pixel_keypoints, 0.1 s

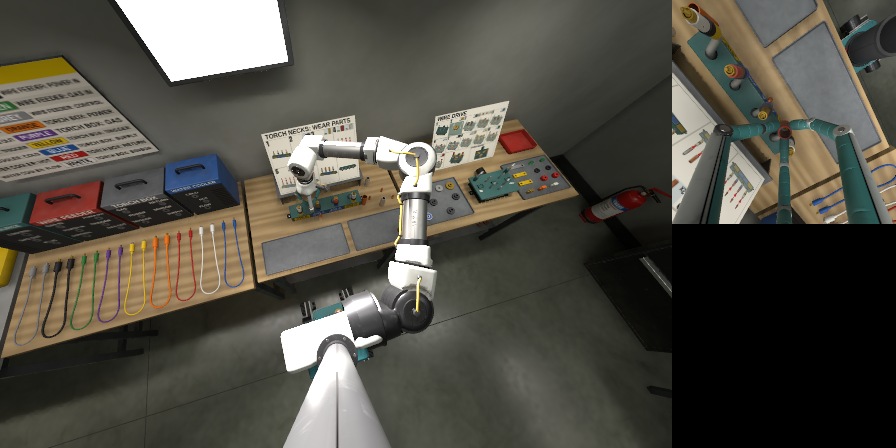R -111 -86 1005, 0 40 92, -74 62 -27, 16, tips 0 -13 199, 13 8 199, -13 8 199. Base. Camera 1081, 0 -40 -92

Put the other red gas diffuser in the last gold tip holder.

R477439503481459501477463505t500510497i488493496m512492495 B500500500
